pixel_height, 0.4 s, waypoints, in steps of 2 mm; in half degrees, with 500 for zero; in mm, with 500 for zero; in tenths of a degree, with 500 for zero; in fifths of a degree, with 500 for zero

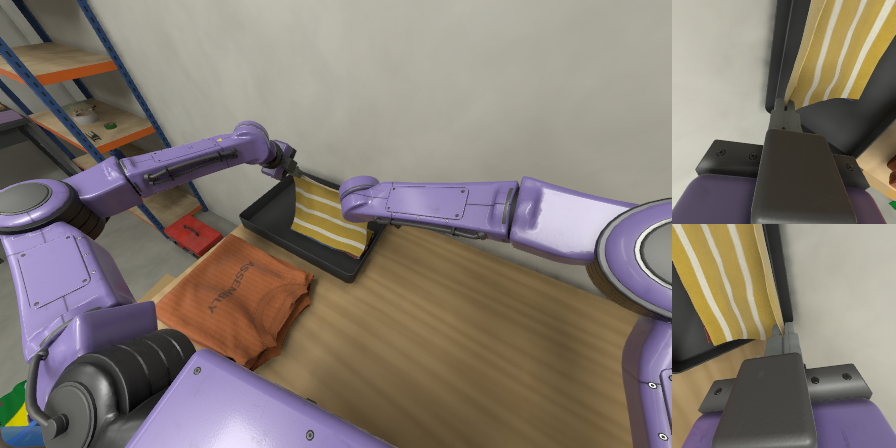R 77 416 466, 14 66 74, 35 -73 58, 5. L -122 410 587, 33 77 55, -39 64 -66, 2. Base. Head 22 48. Camera 1446, 0 74 67, 100 0 0

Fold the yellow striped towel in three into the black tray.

R367200502501500499495 L303174504500500500502 B500500500
